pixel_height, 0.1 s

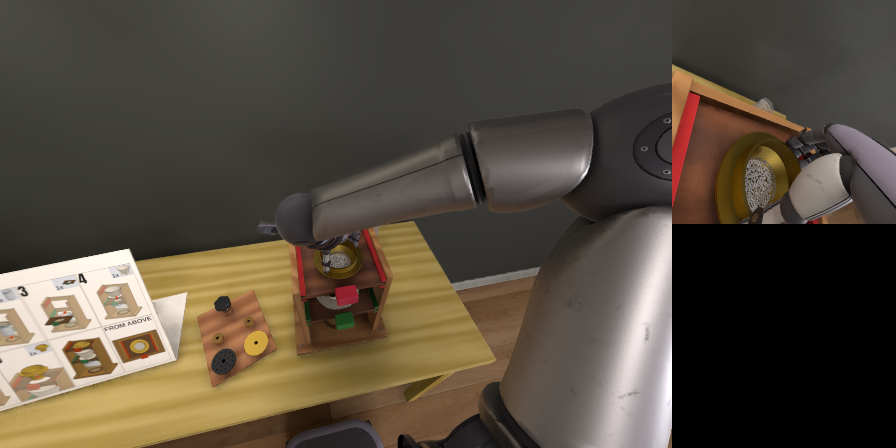R 3 397 303, 6 100 -5, 49 1 87, 74, tips 13 -6 105, 17 81 106, 3 81 106, -10 77 103. Base. Head -11 46. Camera 698, 0 72 70, 100 0 0

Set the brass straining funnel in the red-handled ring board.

R336254292500500500485t499536500i498477501m501485499r501496500 B500500500
